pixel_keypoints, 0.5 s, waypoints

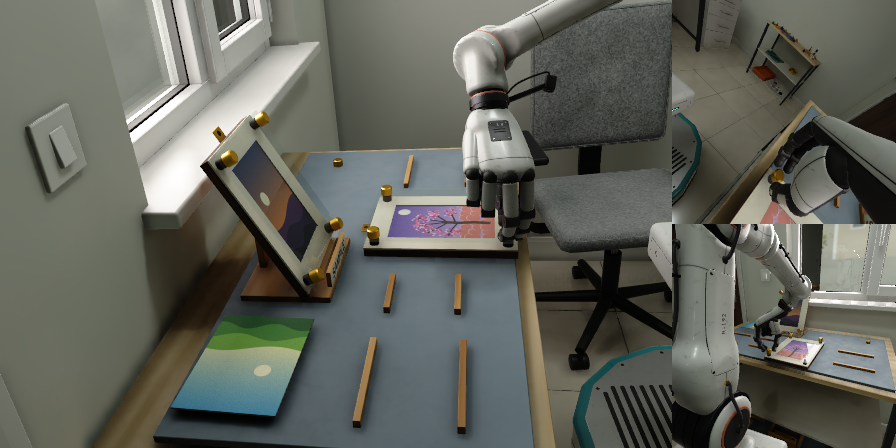R 294 -1 1137, 7 87 48, 1 48 -88, 25, tips 22 43 177, 34 90 178, 9 90 178, -14 57 94, -30 55 85. Base. Camera 632, -10 -88 -47

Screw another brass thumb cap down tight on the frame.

R672405501664495495675507507t500505500i500493500m500489500l500500500 B500500500
